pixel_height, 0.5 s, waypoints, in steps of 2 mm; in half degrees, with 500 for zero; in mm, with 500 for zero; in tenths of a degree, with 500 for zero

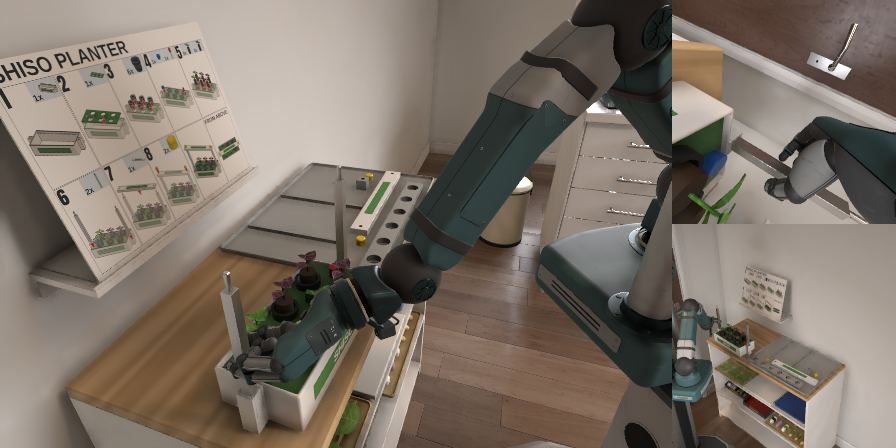R -134 427 410, -87 35 34, -35 4 -94, 18, tips 15 24 125, 15 70 126, 7 43 72. Base. Camera 1438, -2 51 86, 100 4 0

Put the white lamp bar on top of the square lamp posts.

R247350507500499500499t500500500i500500500m499500502 B500500500
